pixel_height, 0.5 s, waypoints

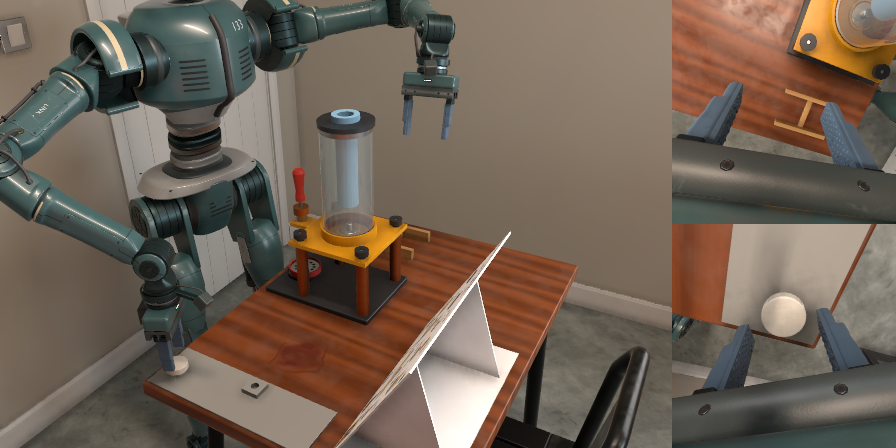R -337 767 927, 0 100 0, -3 0 -100, 59. L 175 467 1269, -11 96 -24, -91 0 42, 73. Base. Camera 818, -2 47 88, 100 4 0

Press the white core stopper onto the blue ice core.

R174357038500500500500 L425130352500500500500
